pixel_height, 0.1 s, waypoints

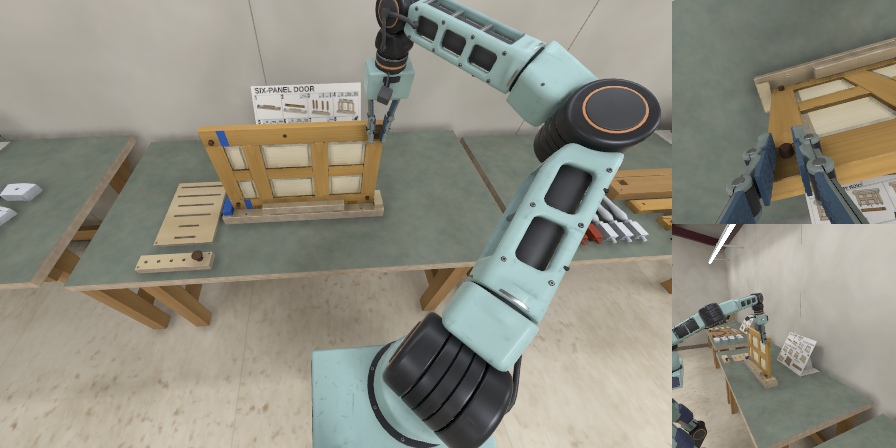R 110 404 610, -1 99 14, -100 0 -7, 20. Base. Camera 728, 0 79 61, 100 0 0

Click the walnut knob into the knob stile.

R377131336501501500500 B500500500
